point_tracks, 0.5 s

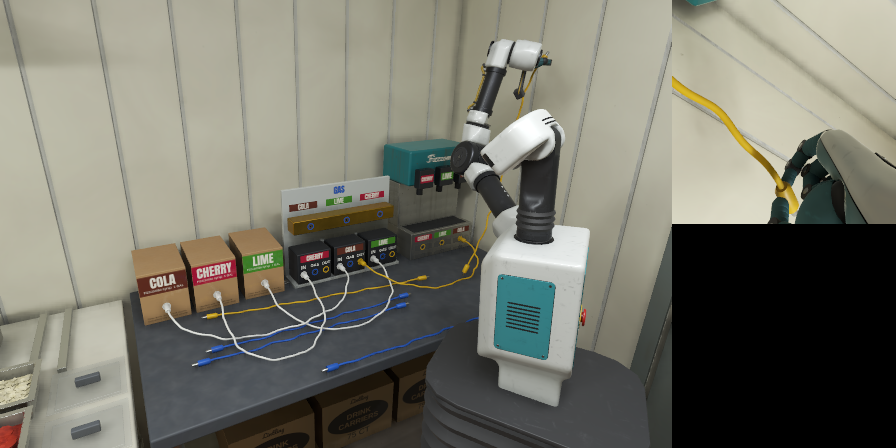R 642 -504 1327, 90 -12 41, -43 -39 82, 4, tips 19 33 107, 19 59 108, 6 45 63, -10 43 56, -22 42 51. Base. Camera 753, 0 -94 -35
0: (514.2, 58.9, 1.277)
1: (545.6, 60.5, 1.317)
2: (539.3, 59.9, 1.337)
3: (0.019, 0.033, 0.107)
4: (0.019, 0.059, 0.108)
5: (0.006, 0.045, 0.063)
6: (-0.010, 0.043, 0.056)
7: (-0.022, 0.042, 0.051)
base: (0.000, 0.000, 0.000)

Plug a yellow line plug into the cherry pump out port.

0: (538.9, 60.4, 1.219)
1: (569.4, 62.0, 1.263)
2: (563.4, 61.3, 1.279)
3: (0.019, 0.041, 0.103)
4: (0.020, 0.052, 0.104)
6: (-0.011, 0.042, 0.056)
